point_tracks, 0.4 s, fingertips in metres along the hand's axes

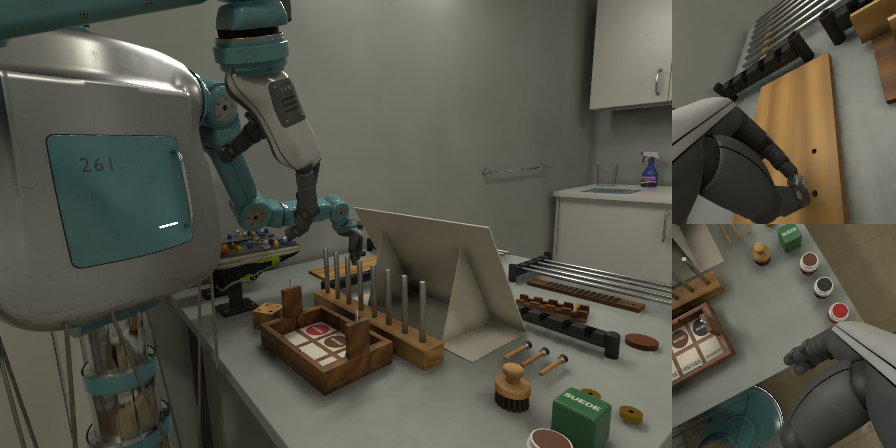R -84 -40 439, -45 56 70, 72 69 -9, 96, tips 15 -12 123, 21 106 124, 4 106 125. L 68 122 1303, 5 98 18, -45 19 -87, 4, tips 15 -32 124, 16 -58 126, 7 -45 62. Base. Camera 416, -4 -98 -18
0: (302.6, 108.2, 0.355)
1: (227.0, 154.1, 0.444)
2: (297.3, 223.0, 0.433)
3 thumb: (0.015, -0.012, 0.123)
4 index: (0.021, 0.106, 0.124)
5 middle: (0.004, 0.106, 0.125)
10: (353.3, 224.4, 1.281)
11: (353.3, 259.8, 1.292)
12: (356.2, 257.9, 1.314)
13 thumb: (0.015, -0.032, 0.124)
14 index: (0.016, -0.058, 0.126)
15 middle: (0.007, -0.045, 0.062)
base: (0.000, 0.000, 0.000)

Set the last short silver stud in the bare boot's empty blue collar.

0: (302.3, 107.9, 0.355)
1: (226.7, 153.9, 0.444)
2: (297.1, 222.9, 0.433)
10: (351.2, 199.8, 1.271)
11: (351.8, 235.5, 1.284)
12: (353.1, 234.2, 1.302)
13 thumb: (0.016, -0.046, 0.120)
14 index: (0.018, -0.045, 0.121)
